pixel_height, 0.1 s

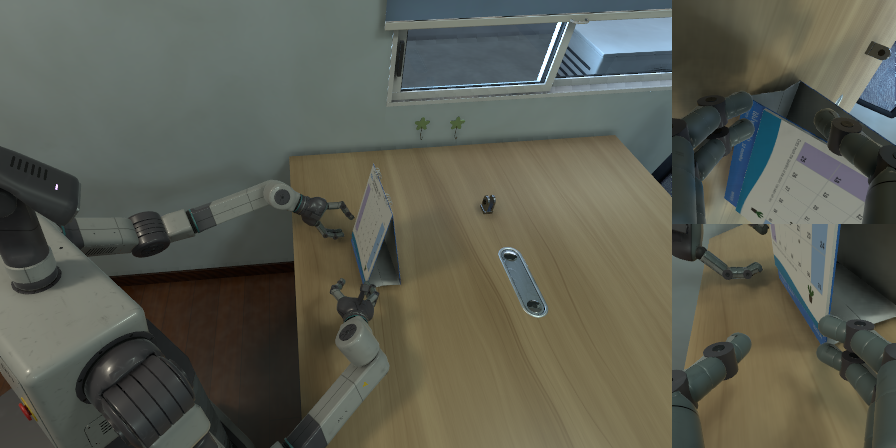R 48 977 678, 2 39 92, 97 23 -11, 49, tips 0 -34 145, 12 33 146, -12 33 146. L 23 997 925, 81 58 4, 54 -77 34, 45, tips 0 32 145, 12 -31 147, -12 -30 147. Camera 1059, 0 73 68, 100 0 0

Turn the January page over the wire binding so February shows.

R353285082500500500501t500500500i500500500m500500500 L348226055500501498501t500501500i500500500m500500500
